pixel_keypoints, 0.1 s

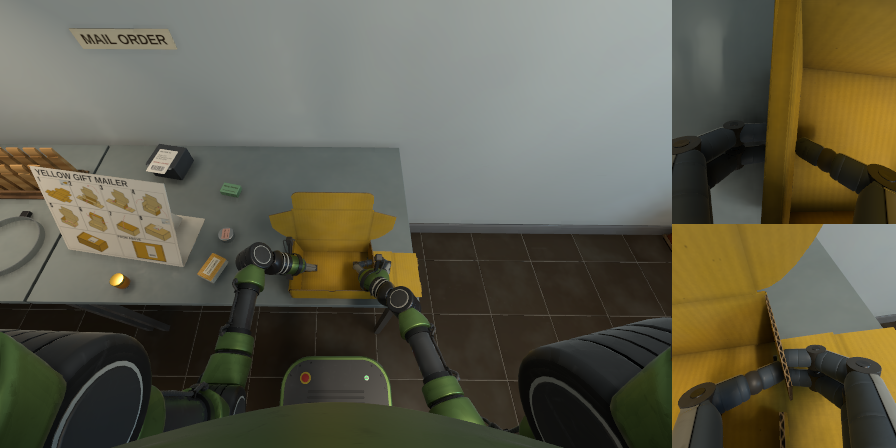R 118 119 960, 6 -37 93, 100 6 -4, 0, tips 0 -7 125, 12 6 128, -12 7 132. L -125 152 963, 7 27 96, 100 -1 -7, 21, tips 0 18 127, 12 -20 129, -12 -20 129. Base. Head 0 60. Camera 925, 0 -50 -87

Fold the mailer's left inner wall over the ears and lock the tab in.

R537586508532555507538556507t500515489i500487492m500482488 L455560500470568500454568500t500502501i500498501m500498501 B500500500
